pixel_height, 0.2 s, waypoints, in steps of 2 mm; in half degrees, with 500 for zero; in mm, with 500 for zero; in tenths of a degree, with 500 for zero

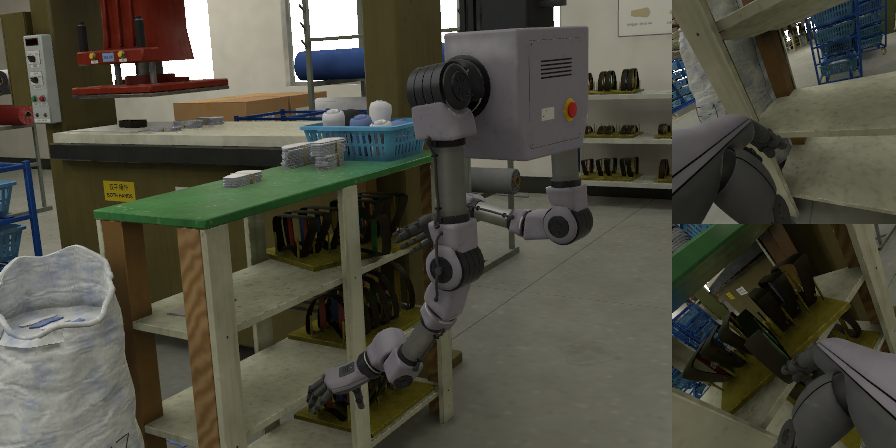R 149 517 2265, -92 36 -14, -4 26 96, 96, tips 15 -13 123, 26 104 125, 5 106 126, -16 106 122, -40 102 103. L -47 820 1854, -17 93 33, 98 17 1, 96, tips 15 12 123, 26 -105 124, 5 -106 125, -16 -106 122, -40 -102 103. Base. Camera 1270, -1 20 98, 100 6 0

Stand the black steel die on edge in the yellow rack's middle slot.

R397236376500499500500t500500500i500501500m500500500r500500500l499500499 L336401225501501500500t500500500 B500500500
